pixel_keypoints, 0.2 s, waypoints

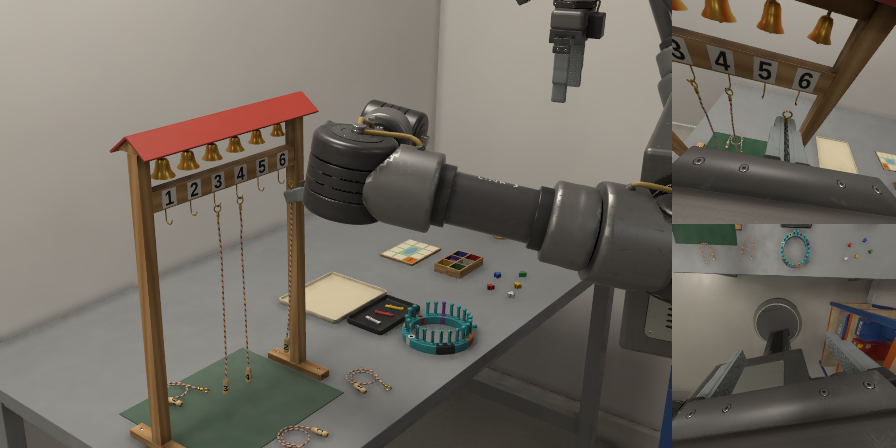R 357 -213 1362, 0 93 36, 42 -33 85, 110. L -67 -47 1427, -72 14 68, 63 -28 72, 3. Base. Camera 835, 0 -93 -36

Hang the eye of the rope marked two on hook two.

R736176499720306499736282499 L507447476457464476449468479 B500500500
